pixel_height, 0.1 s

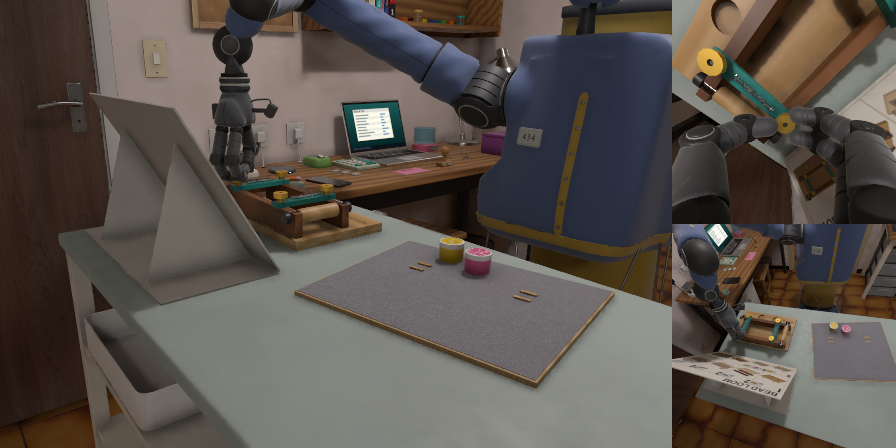R -201 231 1085, 0 100 0, -24 0 -97, 13, tips 0 -19 158, 15 15 160, -15 17 161. Base. Camera 319, 0 29 96, 100 0 0

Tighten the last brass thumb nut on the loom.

R238178088500497500487t500510496i500492495m500489494 B500500500
